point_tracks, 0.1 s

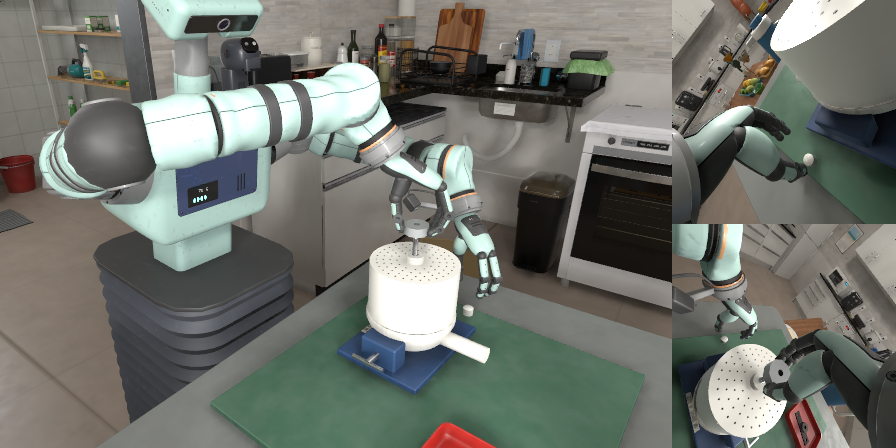R 117 4 693, 0 92 40, 98 7 -16, 29, tips 13 16 104, 20 58 105, 6 57 105. L 228 100 823, 0 92 40, -47 -35 81, 45, tips 13 -11 105, 20 -68 106, 5 -69 105. Base. Camera 491, 0 -92 -40
0: (423.2, 142.8, 0.645)
1: (400.1, 224.7, 0.697)
2: (434.6, 227.1, 0.689)
3: (0.013, 0.016, 0.104)
4: (0.020, 0.058, 0.105)
5: (0.006, 0.057, 0.105)
10: (478.5, 216.3, 0.776)
11: (457.2, 273.7, 0.849)
12: (483.9, 291.0, 0.797)
13: (0.013, -0.011, 0.105)
14: (0.020, -0.068, 0.106)
15: (0.005, -0.069, 0.105)
base: (0.000, 0.000, 0.000)

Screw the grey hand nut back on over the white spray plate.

0: (423.2, 147.7, 0.647)
1: (405.3, 229.3, 0.698)
2: (429.5, 231.0, 0.693)
3: (0.014, 0.028, 0.102)
4: (0.020, 0.053, 0.104)
5: (0.005, 0.051, 0.103)
10: (478.5, 216.4, 0.776)
11: (457.2, 273.7, 0.849)
12: (483.8, 291.1, 0.797)
13: (0.013, -0.010, 0.105)
15: (0.005, -0.068, 0.105)
